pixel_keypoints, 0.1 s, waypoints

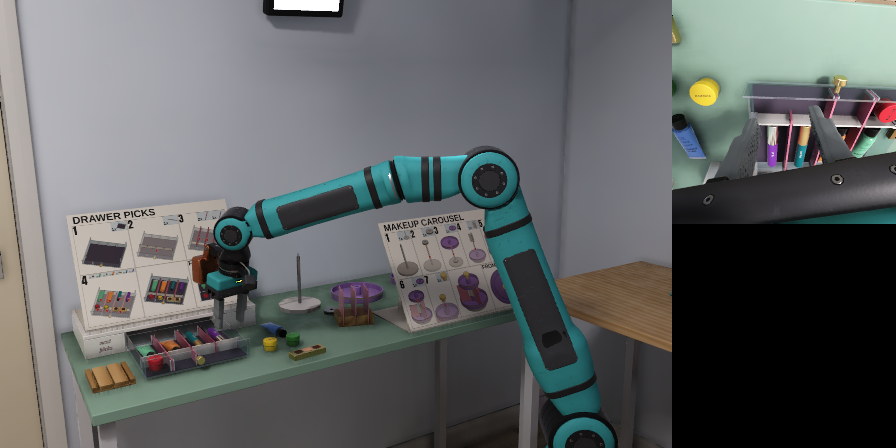R -246 220 1497, -12 94 33, -70 16 -70, 50. Base. Camera 618, -2 -98 -20

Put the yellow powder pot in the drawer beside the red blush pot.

R456569514450626521432639517 B500500500
